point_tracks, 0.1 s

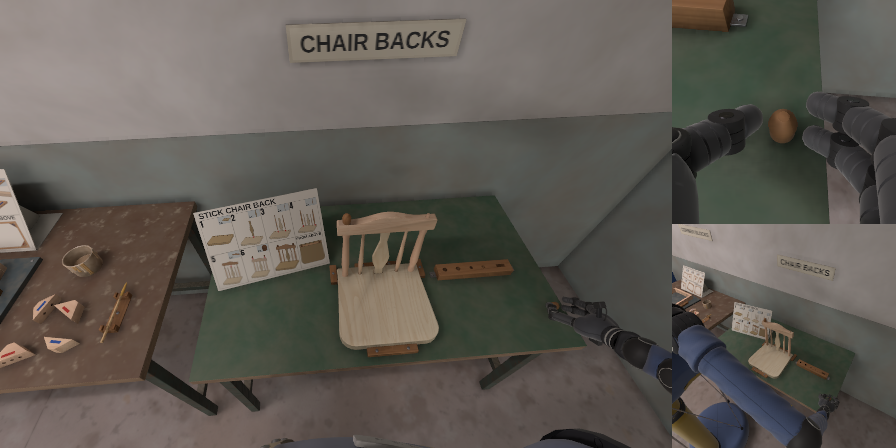R 751 275 1024, -8 -20 98, 99 -8 6, 34, tips 0 -29 176, 15 27 178, -15 27 178. Base. Camera 997, -1 -66 -75
0: (590.9, 323.4, 0.907)
1: (551.2, 305.7, 1.023)
2: (566.4, 304.2, 1.026)
3: (0.000, -0.029, 0.176)
4: (0.015, 0.027, 0.178)
5: (-0.015, 0.027, 0.178)
base: (0.000, 0.000, 0.000)

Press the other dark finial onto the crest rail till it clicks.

0: (588.0, 322.6, 0.916)
1: (550.1, 305.1, 1.032)
2: (563.1, 303.8, 1.035)
3: (0.000, -0.024, 0.175)
4: (0.015, 0.022, 0.177)
5: (-0.015, 0.022, 0.177)
